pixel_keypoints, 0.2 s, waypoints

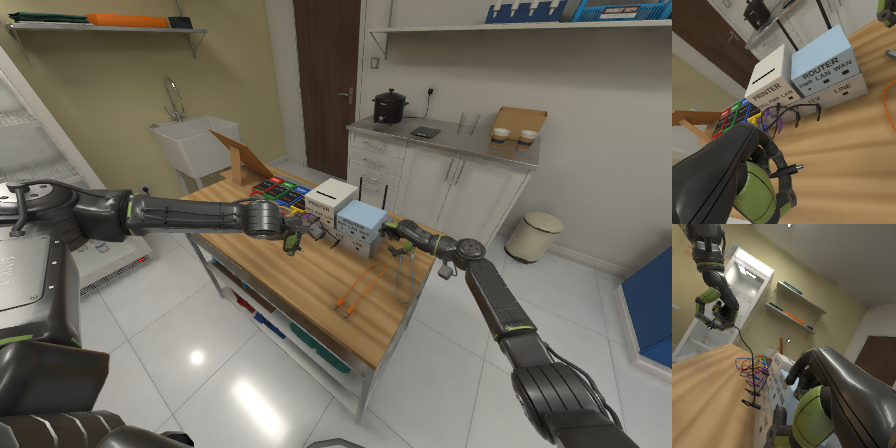R 144 56 679, -64 32 69, -51 -86 -8, 17, tips 17 24 106, 17 70 108, 6 43 75, -10 41 66, -21 40 59. L -117 71 645, -3 74 67, -19 65 -73, 0, tips 18 -35 106, 19 -54 108, 7 -45 63, -10 -42 56, -22 -42 51. Base. Head 16 39. Camera 628, 0 -77 -63

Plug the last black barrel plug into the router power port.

R582508500548532499544520501t500500500i500501500m500500500l500500499 L450490511454540510455533510t503479487i504520486m500500500r500500500l501501501 B500500500
